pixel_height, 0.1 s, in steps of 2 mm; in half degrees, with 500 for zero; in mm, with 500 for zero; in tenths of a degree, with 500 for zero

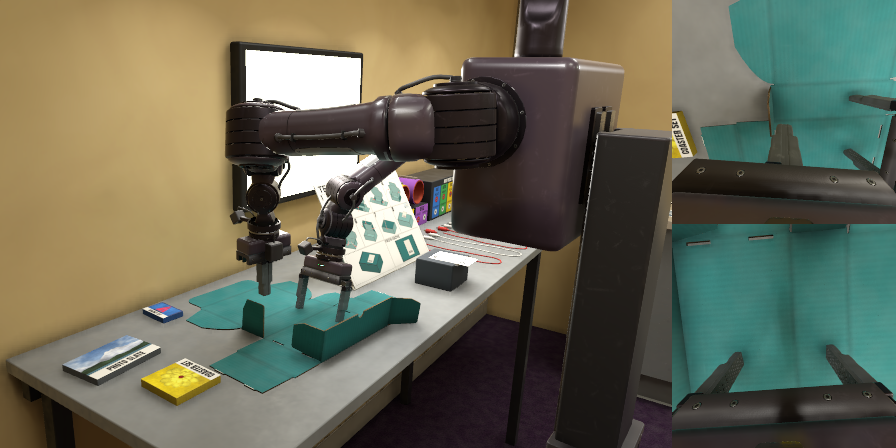R -23 532 1229, -15 97 -21, -79 1 61, 110. L -141 450 1144, 0 100 3, 73 -2 69, 0. Base. Camera 1474, 1 25 97, 100 -3 0

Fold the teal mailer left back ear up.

R321296487500500501464 L276291510507547500533
